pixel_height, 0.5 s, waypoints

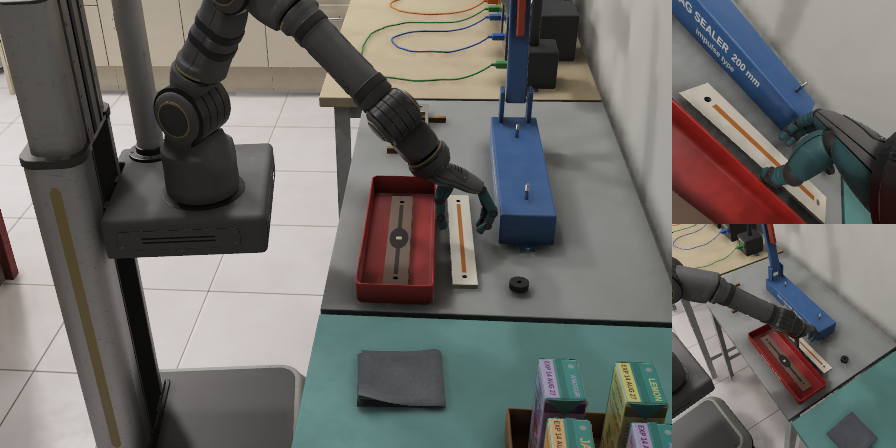R 170 698 1123, 0 100 0, 100 0 -9, 44, tips 13 11 105, 17 68 105, 3 68 105. Base. Camera 729, -2 52 85, 100 4 0

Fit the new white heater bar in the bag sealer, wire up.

R461232013500500500499t500502500i500499500m501499500 B500500500
